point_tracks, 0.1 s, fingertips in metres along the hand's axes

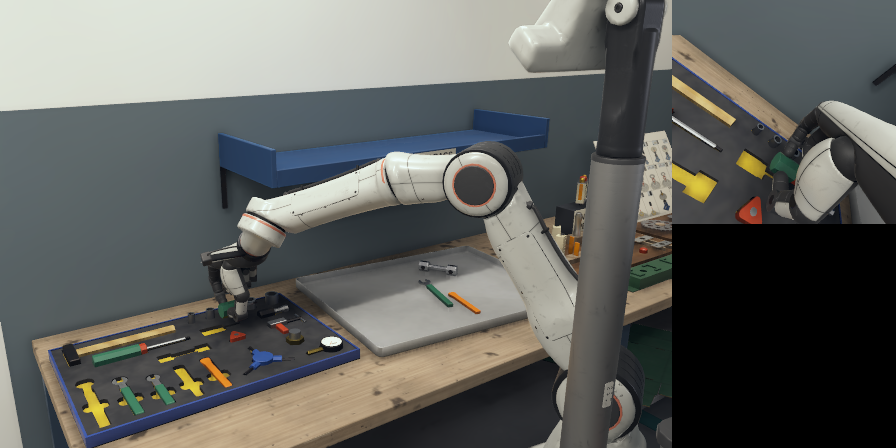R -229 188 1338, -4 91 40, -54 -36 76, 13, tips 24 42 155, 25 88 156, 9 64 89, -14 61 79, -31 59 72. Base. Camera 1436, -1 -96 -29
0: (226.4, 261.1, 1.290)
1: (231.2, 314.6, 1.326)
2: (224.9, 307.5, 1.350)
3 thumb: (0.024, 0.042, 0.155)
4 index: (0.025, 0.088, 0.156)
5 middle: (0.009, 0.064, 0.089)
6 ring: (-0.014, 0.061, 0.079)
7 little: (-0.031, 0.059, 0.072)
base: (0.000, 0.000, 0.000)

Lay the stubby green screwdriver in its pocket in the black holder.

0: (210.5, 269.2, 1.272)
1: (214.5, 321.6, 1.313)
2: (210.8, 317.1, 1.329)
3 thumb: (0.026, 0.051, 0.151)
4 index: (0.026, 0.080, 0.153)
7 little: (-0.030, 0.059, 0.072)
